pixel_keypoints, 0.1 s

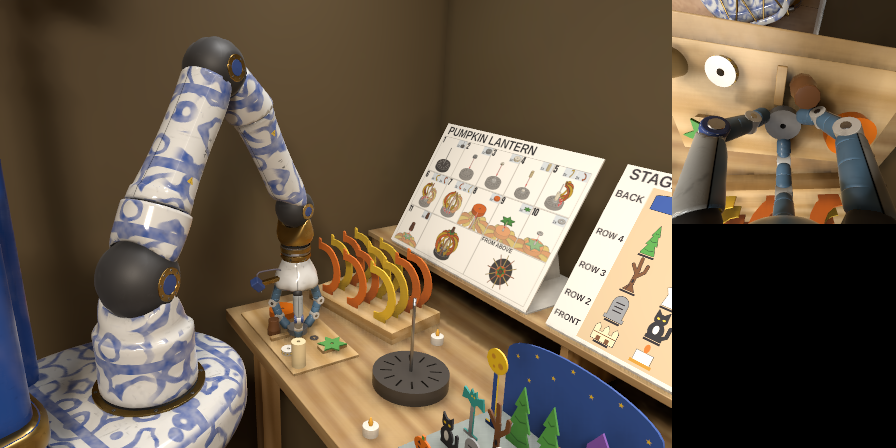R -80 207 1218, 0 95 33, -12 -32 94, 35, tips 0 -27 146, 21 12 146, -22 13 146. Base. Camera 616, 1 -95 -33

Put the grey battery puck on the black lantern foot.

R459567500462654505460639494t500509497i488494495m511494496 B500500500
